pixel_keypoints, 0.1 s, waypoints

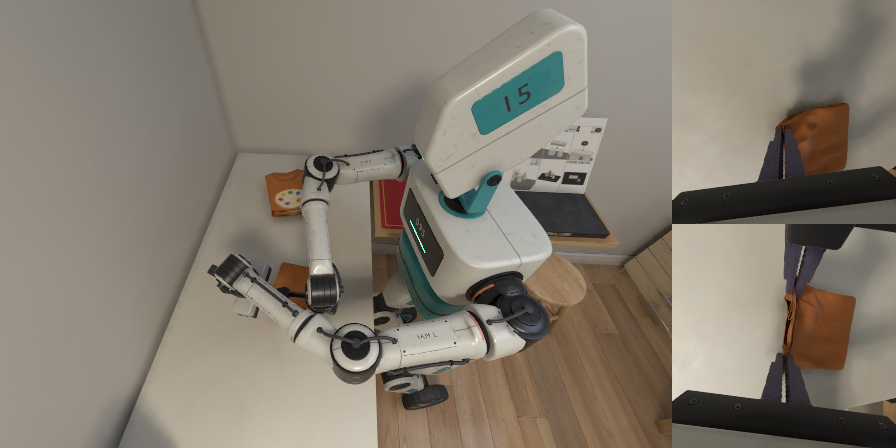R -59 251 859, -12 44 89, 23 -86 46, 6. L -188 227 877, 11 49 87, 20 -86 46, 4. Base. Camera 1675, 1 -64 -77

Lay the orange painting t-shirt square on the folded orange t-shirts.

R481619500477641498479623503 L417603497435610501431629496 B500500500
